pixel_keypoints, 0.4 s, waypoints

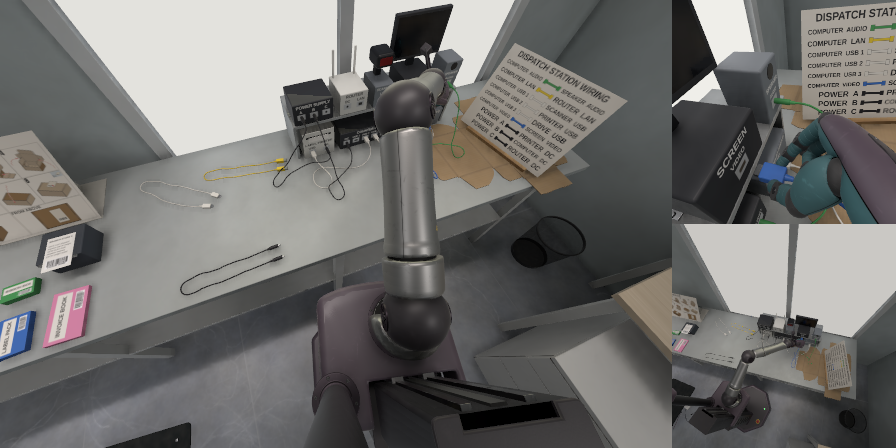R 321 -464 882, -21 -17 96, 95 -28 16, 7, tips 15 31 124, 15 60 126, 6 45 63, -10 43 56, -22 42 51. Base. Head -6 61. Camera 751, 0 -49 -87

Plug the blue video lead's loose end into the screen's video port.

R607290502585309503588308501t503525491i505474489m500500500r500500500l500500500 B500500500
